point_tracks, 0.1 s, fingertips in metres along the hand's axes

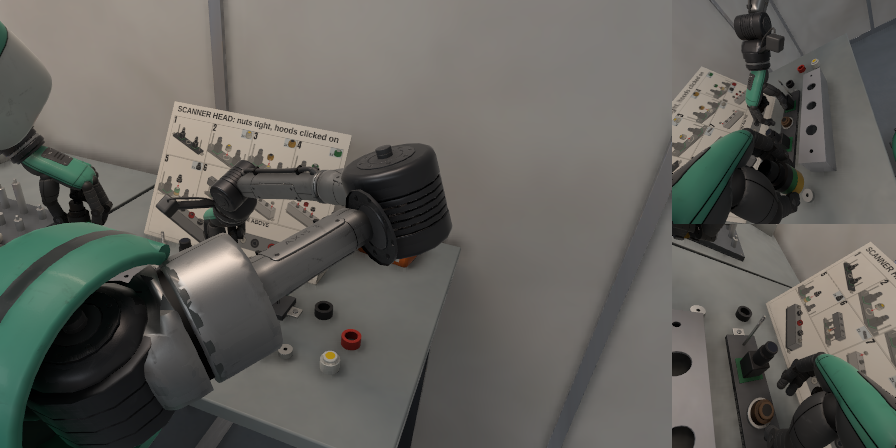R -213 65 922, -4 87 50, -41 -47 78, 44, tips 15 17 124, 24 77 125, 6 77 125, -10 40 66, -22 39 60. L -435 1 848, -5 87 50, -99 3 -14, 24, tips 15 -28 124, 24 -69 125, 6 -66 125, -10 -43 56, -22 -41 51. Base. Camera 598, 5 -87 -50
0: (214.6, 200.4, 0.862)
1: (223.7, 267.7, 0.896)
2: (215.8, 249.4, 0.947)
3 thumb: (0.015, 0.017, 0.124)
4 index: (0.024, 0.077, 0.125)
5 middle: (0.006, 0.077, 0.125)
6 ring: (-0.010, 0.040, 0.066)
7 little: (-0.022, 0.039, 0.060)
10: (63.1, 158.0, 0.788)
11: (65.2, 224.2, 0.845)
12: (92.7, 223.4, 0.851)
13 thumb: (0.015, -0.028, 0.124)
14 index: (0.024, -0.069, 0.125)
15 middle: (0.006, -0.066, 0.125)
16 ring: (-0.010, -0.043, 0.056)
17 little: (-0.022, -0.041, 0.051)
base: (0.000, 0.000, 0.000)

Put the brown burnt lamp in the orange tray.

0: (214.7, 204.6, 0.867)
1: (223.7, 271.3, 0.901)
2: (215.9, 253.0, 0.951)
3 thumb: (0.015, 0.018, 0.124)
4 index: (0.024, 0.077, 0.126)
5 middle: (0.006, 0.076, 0.125)
7 little: (-0.021, 0.039, 0.060)
10: (63.0, 157.9, 0.788)
11: (69.7, 224.0, 0.846)
12: (87.8, 223.5, 0.850)
13 thumb: (0.018, -0.058, 0.113)
14 index: (0.022, -0.052, 0.120)
15 middle: (0.005, -0.052, 0.119)
17 little: (-0.021, -0.041, 0.052)
